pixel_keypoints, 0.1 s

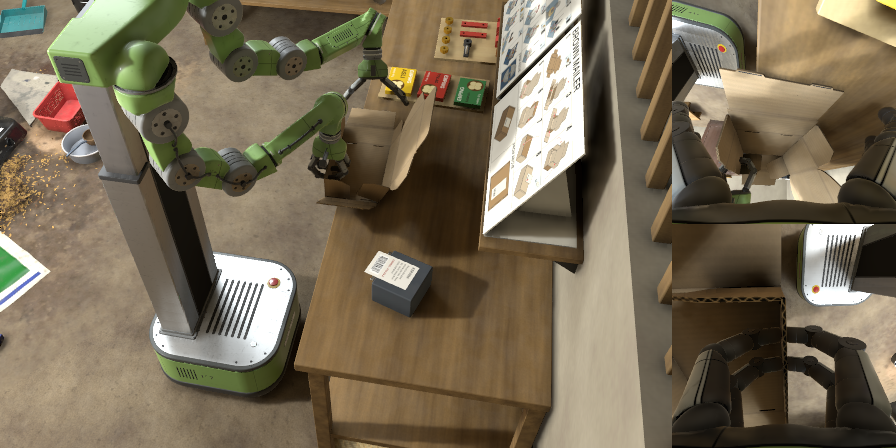R -21 -141 2040, -3 64 77, -98 -17 11, 0, tips 18 -8 130, 18 6 130, -18 6 130, -18 -8 130. L 116 -364 2211, 3 94 34, 100 -3 -2, 126, tips 18 101 127, 18 -103 129, -18 -102 129, -18 102 129. Base. Camera 2286, -4 -65 -76

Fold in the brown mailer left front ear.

R498382499496427499489425499t500513490i500479485m500479485r500523483 Lt500500500m500500500r500500500 B500500500
